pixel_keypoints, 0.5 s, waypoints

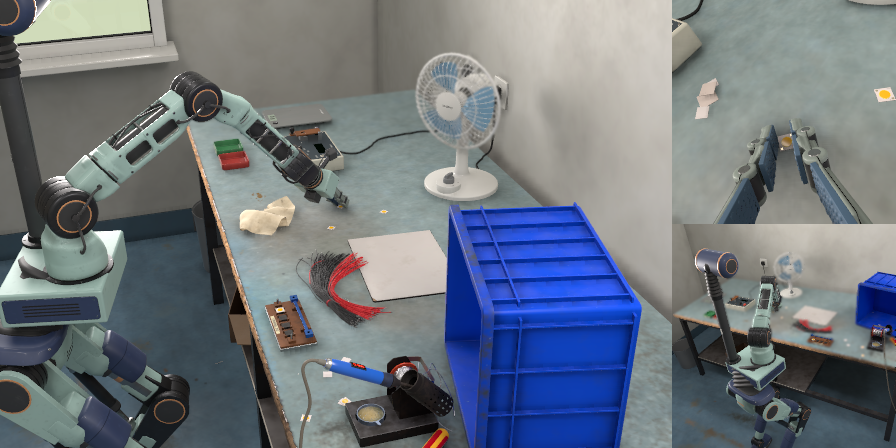R 9 -65 2374, 39 30 87, 86 21 -46, 17. Base. Camera 1831, -3 -88 -47

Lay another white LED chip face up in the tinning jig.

R482430473494452474503455476 B500500500
